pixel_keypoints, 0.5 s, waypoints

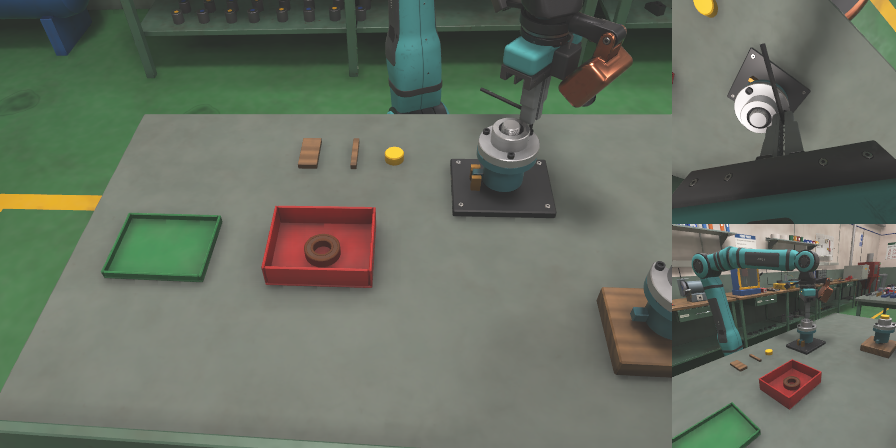R 276 -159 846, 8 69 72, 74 -53 42, 4. Camera 662, -7 -68 -73

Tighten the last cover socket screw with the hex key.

R711218502689331512702336491
